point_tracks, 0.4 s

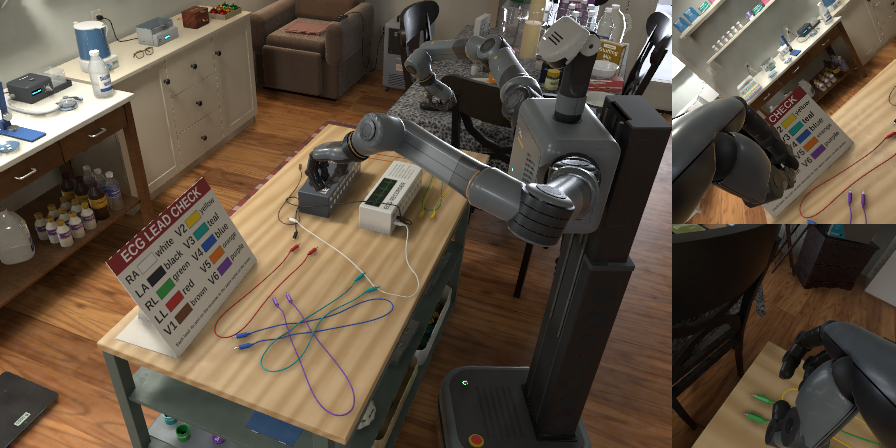R 390 -435 2265, 0 60 80, 94 27 -20, 12, tips 18 27 108, 26 66 109, 6 44 74, -13 40 66. L -21 -95 1372, -16 75 65, 82 46 -33, 0, tips 16 -42 121, 24 -53 125, 6 -51 124, -13 -52 121. Base. Camera 1129, 0 -82 -57
0: (443.3, 82.3, 2.169)
1: (434.5, 106.4, 2.268)
2: (442.7, 108.4, 2.262)
3: (0.018, 0.027, 0.108)
4: (0.026, 0.066, 0.109)
5: (0.006, 0.044, 0.074)
6: (-0.013, 0.040, 0.066)
10: (334.5, 136.9, 1.294)
11: (329.6, 183.0, 1.368)
12: (322.4, 179.1, 1.375)
13: (0.016, -0.042, 0.121)
14: (0.024, -0.053, 0.125)
15: (0.006, -0.051, 0.124)
16: (-0.013, -0.052, 0.121)
base: (0.000, 0.000, 0.000)

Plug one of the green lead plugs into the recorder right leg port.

0: (442.6, 90.4, 2.187)
1: (433.9, 114.0, 2.286)
2: (442.0, 116.0, 2.280)
3: (0.018, 0.026, 0.108)
4: (0.026, 0.067, 0.109)
5: (0.006, 0.044, 0.075)
10: (334.7, 149.8, 1.311)
11: (329.9, 194.6, 1.386)
12: (322.8, 190.7, 1.392)
13: (0.016, -0.042, 0.122)
14: (0.024, -0.051, 0.124)
15: (0.006, -0.050, 0.124)
